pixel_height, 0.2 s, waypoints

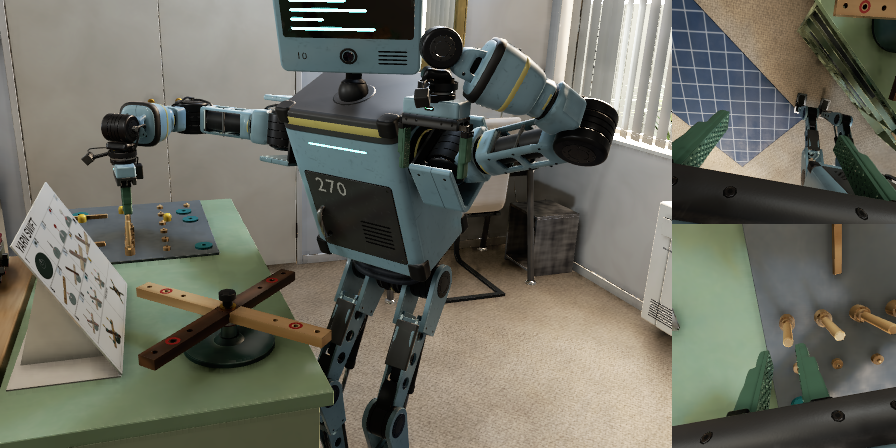R -533 505 1641, -1 100 0, -38 0 93, 25. L 178 275 1171, -1 100 0, -78 -1 62, 110. Base. Camera 643, 0 31 95, 100 -1 0

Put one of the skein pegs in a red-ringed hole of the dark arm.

R126210128500499500500 L431165368 B500500500
